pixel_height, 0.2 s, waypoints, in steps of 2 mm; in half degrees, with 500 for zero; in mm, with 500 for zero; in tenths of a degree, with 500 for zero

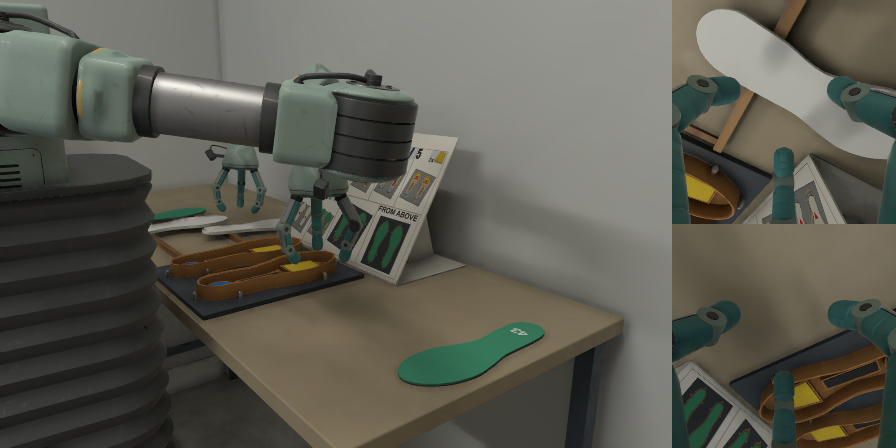R -28 262 831, 0 100 0, -91 0 42, 70, tips 0 -43 146, 37 22 146, -37 21 147. L -239 299 1316, -8 99 -6, -11 5 99, 70, tips 0 43 147, 37 -21 147, -37 -21 147. Base. Camera 1176, 0 26 97, 100 1 0

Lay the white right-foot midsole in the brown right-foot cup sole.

R326253463499500501499t500500500i500500500m500500500 L240207434501501500500t500500500i500500500m499500500 B500500500
